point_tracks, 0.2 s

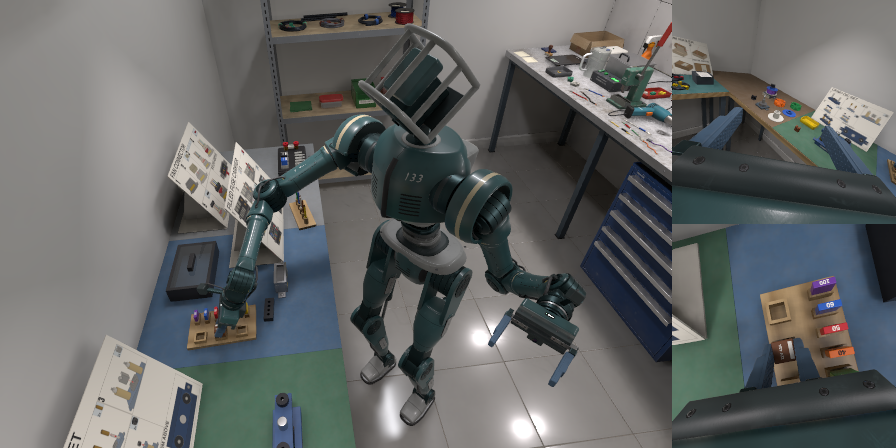R -339 303 1172, -43 74 53, -16 -63 76, 28. L 361 261 778, -68 55 -49, -74 -46 50, 110. Base. Camera 1029, -4 -76 -65
0: (230.5, 301.0, 1.109)
1: (218.1, 334.0, 1.154)
2: (219.0, 320.4, 1.190)
10: (547.7, 316.6, 0.837)
11: (490.7, 337.7, 0.811)
12: (555.9, 379.7, 0.746)
base: (0.000, 0.000, 0.000)

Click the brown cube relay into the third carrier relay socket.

0: (230.4, 300.9, 1.109)
1: (218.1, 332.6, 1.157)
2: (218.9, 321.6, 1.187)
